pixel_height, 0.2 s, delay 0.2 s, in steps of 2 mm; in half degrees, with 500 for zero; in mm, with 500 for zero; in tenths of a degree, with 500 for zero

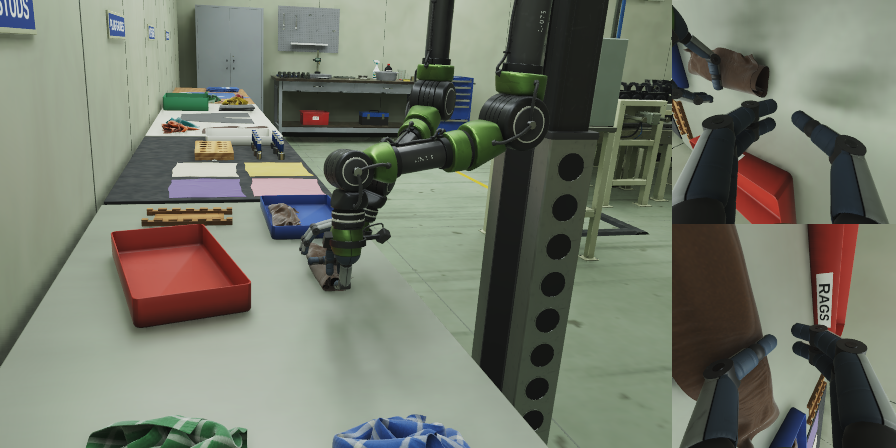R -42 454 1274, -82 54 -18, -53 -84 -11, 16, tips 0 -16 146, 12 16 146, -12 16 147. L 19 430 1084, -11 84 54, 18 55 -82, 16, tips 0 17 145, 12 -16 146, -12 -16 146. Base. Camera 1316, 1 29 96, 100 -4 0

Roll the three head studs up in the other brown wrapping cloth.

R317254430500500500505t500496501i500500500m500500500 L336275443500500500501t500501501i500500500m500500500 B500500500
